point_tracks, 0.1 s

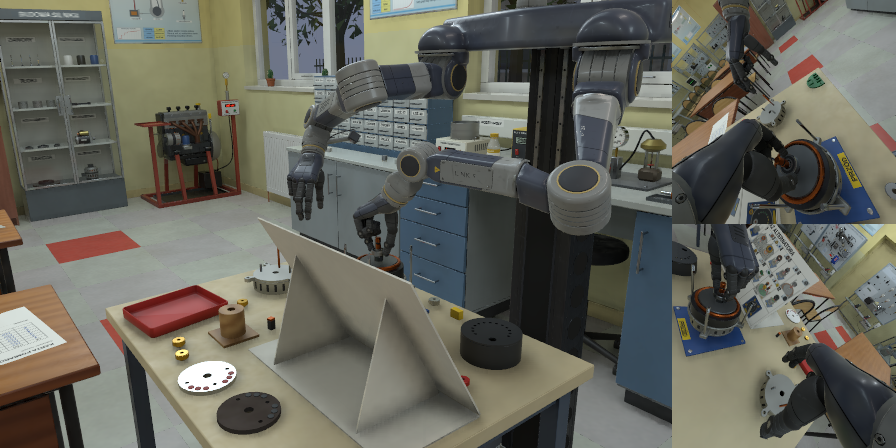R -58 -37 1385, 3 96 28, -33 27 -90, 93, tips 15 -7 124, 24 101 125, 6 101 126, -10 40 66, -22 39 59. L 92 51 1210, 2 95 31, 71 20 -67, 15, tips 15 -25 124, 15 -66 125, 7 -45 63, -10 -43 56, -22 -42 51. Base. Camera 1360, -3 -96 -28
0: (309.4, 160.5, 1.352)
1: (319.6, 202.8, 1.436)
2: (302.9, 214.0, 1.334)
3: (0.015, -0.007, 0.124)
4: (0.024, 0.101, 0.125)
5: (0.006, 0.101, 0.126)
6: (-0.010, 0.040, 0.066)
7: (-0.022, 0.039, 0.059)
10: (377.4, 193.2, 1.173)
11: (383.4, 248.5, 1.198)
12: (370.9, 244.7, 1.222)
13: (0.015, -0.025, 0.124)
14: (0.015, -0.066, 0.125)
15: (0.007, -0.045, 0.063)
16: (-0.010, -0.043, 0.056)
17: (-0.022, -0.042, 0.051)
base: (0.000, 0.000, 0.000)

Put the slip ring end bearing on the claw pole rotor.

0: (309.3, 160.5, 1.352)
1: (319.6, 202.8, 1.436)
2: (302.9, 214.0, 1.334)
4: (0.024, 0.101, 0.126)
5: (0.007, 0.101, 0.126)
6: (-0.010, 0.040, 0.065)
7: (-0.021, 0.039, 0.059)
10: (377.4, 194.9, 1.174)
11: (380.6, 249.2, 1.204)
12: (373.5, 247.1, 1.217)
13: (0.015, -0.036, 0.122)
14: (0.017, -0.057, 0.123)
16: (-0.010, -0.044, 0.055)
17: (-0.021, -0.042, 0.050)
